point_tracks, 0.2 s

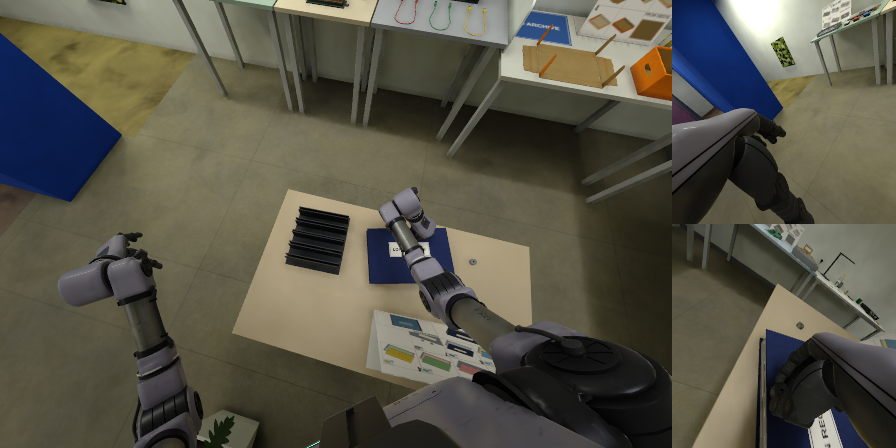R 334 26 927, -1 34 94, 89 43 -15, 17, tips 15 29 124, 22 61 125, 5 60 125, -12 43 55, -28 40 51. L -556 80 671, 0 22 98, 70 70 -16, 96, tips 15 12 123, 26 -105 124, 5 -106 125, -16 -106 122, -40 -102 103. Base. Camera 1702, 0 -36 -93
0: (429.0, 218.8, 0.814)
1: (413.1, 227.5, 0.930)
2: (421.7, 231.5, 0.924)
3: (0.015, 0.029, 0.124)
4: (0.022, 0.061, 0.125)
5: (0.005, 0.060, 0.125)
6: (-0.012, 0.043, 0.055)
7: (-0.028, 0.040, 0.051)
10: (105.3, 245.4, 0.554)
11: (156.9, 264.7, 0.662)
12: (134.3, 236.4, 0.680)
13: (0.015, 0.012, 0.123)
14: (0.026, -0.105, 0.124)
15: (0.005, -0.106, 0.125)
16: (-0.016, -0.106, 0.122)
17: (-0.040, -0.102, 0.103)
base: (0.000, 0.000, 0.000)

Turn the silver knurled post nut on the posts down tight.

0: (428.3, 218.8, 0.816)
1: (414.9, 227.9, 0.931)
2: (418.9, 231.9, 0.925)
3: (0.017, 0.043, 0.119)
4: (0.021, 0.052, 0.122)
5: (0.005, 0.052, 0.122)
10: (104.7, 245.4, 0.553)
11: (156.5, 264.8, 0.661)
12: (133.8, 236.5, 0.680)
